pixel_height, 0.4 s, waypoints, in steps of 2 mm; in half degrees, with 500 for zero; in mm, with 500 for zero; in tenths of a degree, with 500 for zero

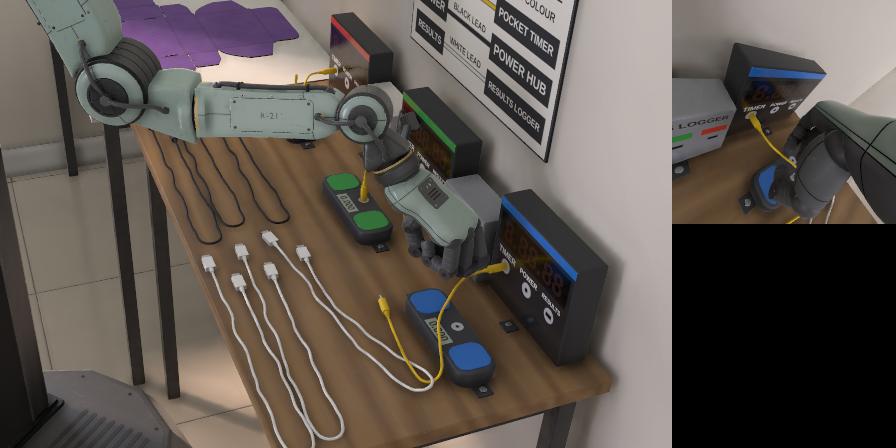R 188 841 1097, 6 100 5, 81 -2 -58, 8, tips 23 37 129, 23 76 131, 8 52 90, -14 48 80. Base. Camera 1702, 2 57 82, 100 -4 0

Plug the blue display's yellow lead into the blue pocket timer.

R417272430480447508500t500500500i501500500m500500500r500500499 B500500500
